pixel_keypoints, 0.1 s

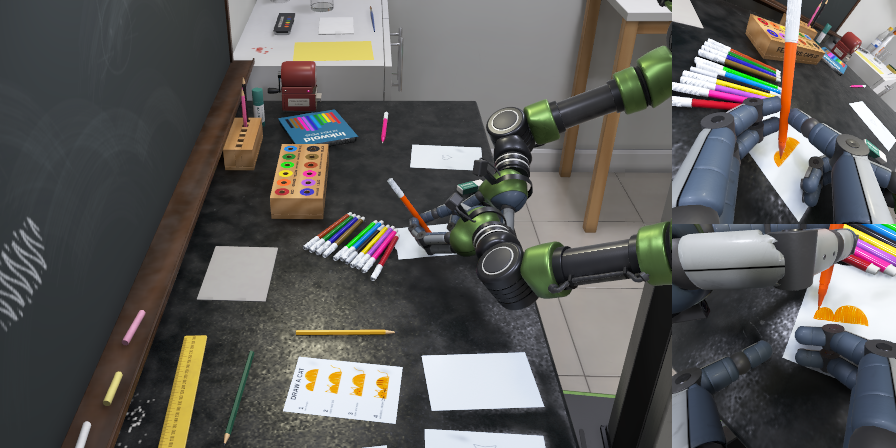R 222 37 1274, -59 80 -10, -52 -28 80, 20, tips 0 -19 129, 12 18 131, -12 17 130. L 147 -2 1260, -64 -11 76, 59 -71 38, 3, tips 0 11 144, 12 -10 146, -12 -9 146. Base. Camera 734, -2 -84 -54

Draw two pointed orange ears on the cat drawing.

R668449502637539499621527503t500500500i500501500m500504503 L641517502588498501583509502t500483492i500518491m500518491 B500500500
